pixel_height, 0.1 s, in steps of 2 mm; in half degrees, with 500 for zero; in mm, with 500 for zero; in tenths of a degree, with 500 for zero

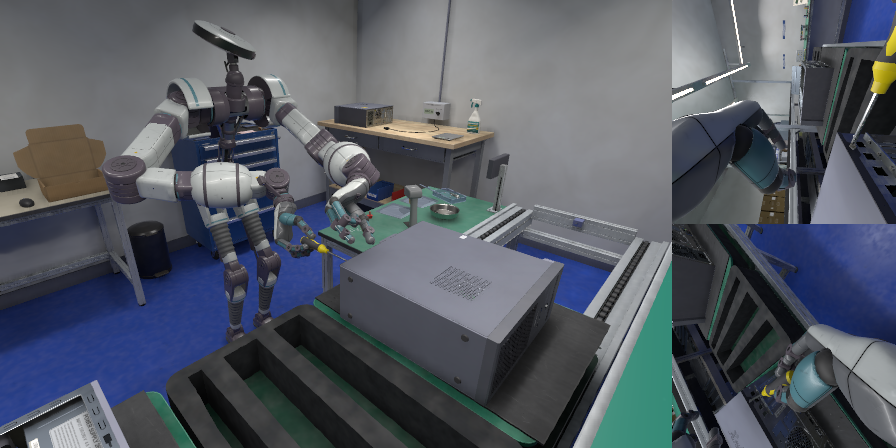R -84 484 948, 74 6 -67, -36 88 -31, 14, tips 21 40 153, 34 73 154, 8 75 154. L 52 387 782, 38 48 -79, 76 33 56, 24, tips 21 -27 153, 22 -89 155, 9 -54 93. Base. Camera 1496, 0 41 91, 100 1 0

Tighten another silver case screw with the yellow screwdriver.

R307240507502498501487t502519494i498488496m500493498 L358236554500500500499t500500500i500500500m500500500 B500500500
